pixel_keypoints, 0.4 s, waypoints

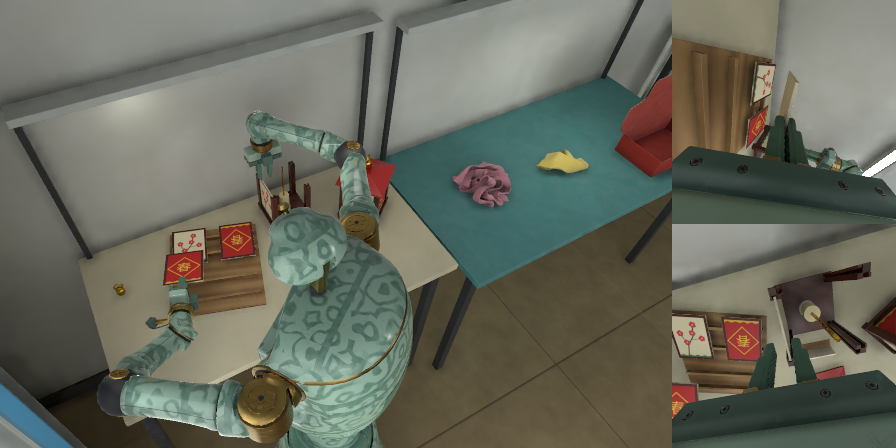R -235 -164 1715, -3 64 77, 88 -35 33, 22. L -451 171 1529, -20 -56 80, -2 -82 -58, 3. Base. Camera 1445, 3 -64 -77

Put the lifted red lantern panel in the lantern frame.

R424386493416432489433423495 L347630500346583498347587495 B500500500
